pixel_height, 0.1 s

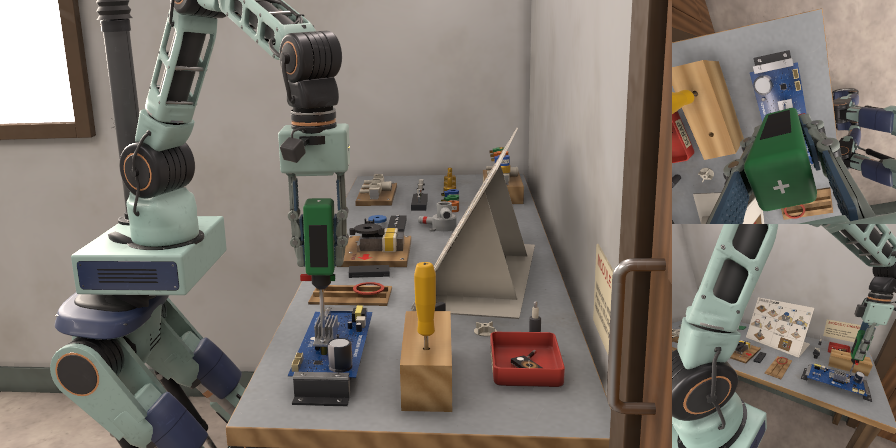R -41 358 1109, -1 100 0, -100 -1 8, 41. Base. Camera 556, -1 28 96, 100 5 0

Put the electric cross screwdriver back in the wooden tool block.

R319238215500500500491 B500500500
